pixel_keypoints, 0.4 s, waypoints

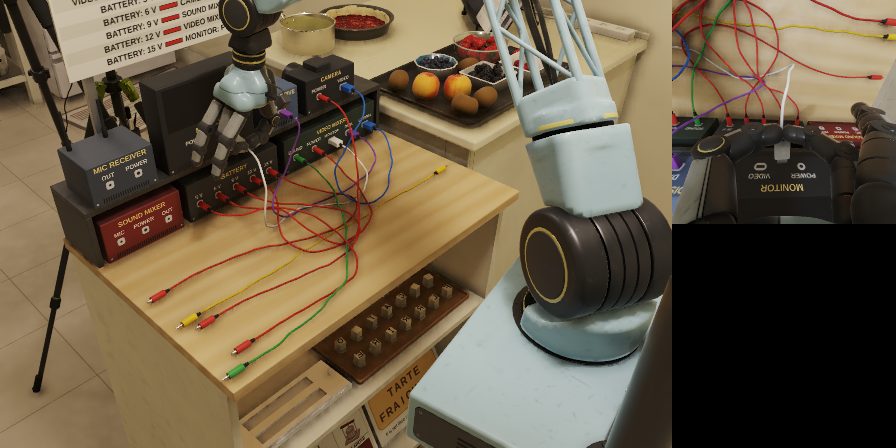R -176 -148 1294, -11 80 59, -69 37 -62, 0, tips 0 -13 158, 30 96 176, 0 7 161, -30 95 176. Camera 832, 0 -81 -59

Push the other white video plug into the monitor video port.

R418300533420380531412383532t500510494i500496502m500484490r500496502
